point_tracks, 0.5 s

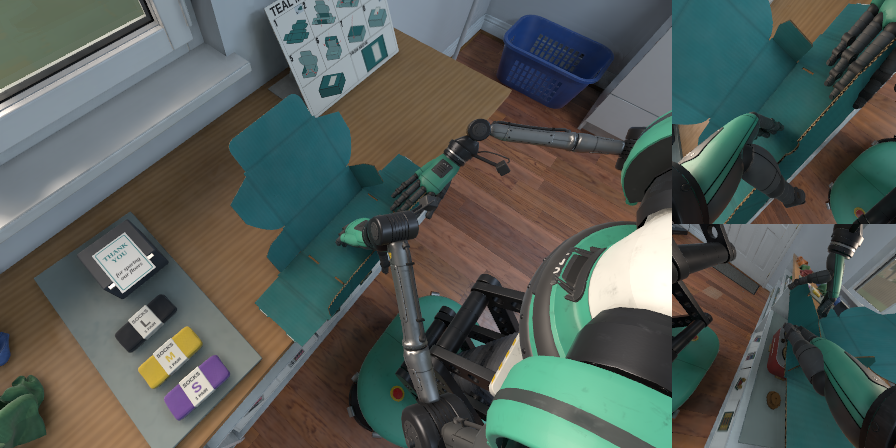R 231 -50 909, -16 55 82, -74 48 -47, 27, tips 56 104 74, 37 140 100, 4 153 102, -18 144 98, -40 123 85. L 76 66 791, 14 65 75, 57 56 -60, 96, tips 13 9 123, 21 -104 125, 3 -107 125, -13 -107 122, -28 -105 102. Base. Camera 1545, 3 -46 -89
0: (441.9, 173.2, 0.811)
1: (428.5, 199.9, 0.920)
2: (417.3, 208.0, 0.898)
3: (0.056, 0.104, 0.074)
4: (0.037, 0.140, 0.100)
5: (0.004, 0.153, 0.102)
6: (-0.018, 0.144, 0.098)
7: (-0.040, 0.123, 0.085)
10: (364.5, 217.2, 0.702)
11: (385.2, 268.3, 0.757)
12: (353.1, 237.1, 0.826)
13: (0.013, 0.009, 0.123)
14: (0.021, -0.104, 0.125)
15: (0.003, -0.107, 0.125)
16: (-0.013, -0.107, 0.122)
17: (-0.028, -0.105, 0.102)
base: (0.000, 0.000, 0.000)

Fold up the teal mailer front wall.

0: (459.0, 166.9, 0.826)
1: (443.1, 194.4, 0.935)
2: (429.5, 199.9, 0.913)
3: (0.055, 0.104, 0.074)
4: (0.018, 0.146, 0.093)
5: (0.004, 0.154, 0.102)
6: (-0.018, 0.145, 0.098)
7: (-0.040, 0.122, 0.086)
10: (363.6, 220.6, 0.715)
11: (385.2, 270.3, 0.766)
12: (356.6, 243.3, 0.835)
13: (0.015, 0.012, 0.123)
14: (0.021, -0.106, 0.124)
15: (0.007, -0.098, 0.128)
16: (-0.012, -0.107, 0.122)
base: (0.000, 0.000, 0.001)
